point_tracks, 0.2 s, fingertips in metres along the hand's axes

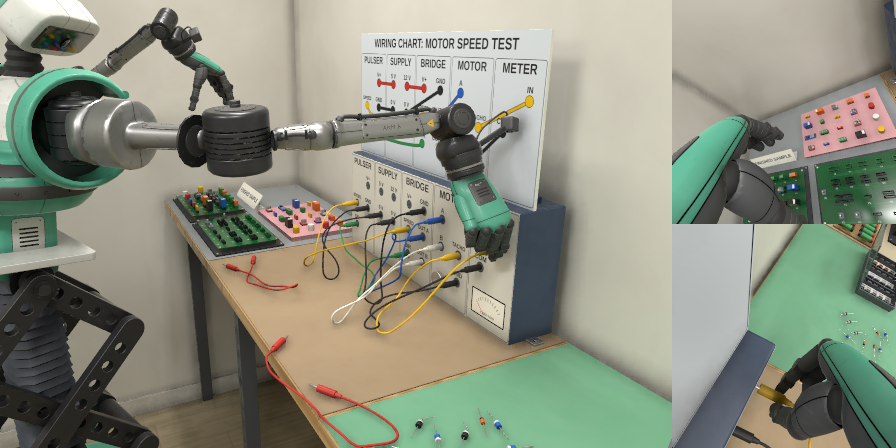R 251 43 947, 8 74 66, 41 58 -70, 2, tips 14 36 124, 17 60 126, 7 45 63, -10 43 56, -22 41 51. L -318 -308 1467, 1 95 31, -70 23 -67, 96, tips 15 12 123, 21 -106 124, 4 -106 125, -13 -107 122, -28 -104 102. Base. Camera 510, -1 -95 -31
0: (493.7, 192.3, 0.867)
1: (482.3, 244.7, 0.955)
2: (490.1, 252.8, 0.939)
3 thumb: (0.014, 0.036, 0.124)
4 index: (0.017, 0.060, 0.126)
5 middle: (0.007, 0.045, 0.063)
6 ring: (-0.010, 0.043, 0.056)
7 little: (-0.022, 0.041, 0.051)
10: (207.3, 54.6, 1.430)
11: (191.5, 105.2, 1.428)
12: (229.9, 101.3, 1.506)
13 thumb: (0.015, 0.012, 0.123)
14 index: (0.021, -0.106, 0.124)
15 middle: (0.004, -0.106, 0.125)
16 ring: (-0.013, -0.107, 0.122)
17 little: (-0.028, -0.104, 0.102)
base: (0.000, 0.000, 0.000)

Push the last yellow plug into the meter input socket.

0: (490.7, 193.0, 0.862)
1: (477.9, 245.2, 0.950)
2: (486.5, 253.5, 0.935)
3 thumb: (0.014, 0.035, 0.124)
4 index: (0.017, 0.061, 0.126)
6 ring: (-0.011, 0.042, 0.056)
10: (207.0, 54.4, 1.429)
11: (191.3, 105.1, 1.427)
12: (229.7, 101.1, 1.505)
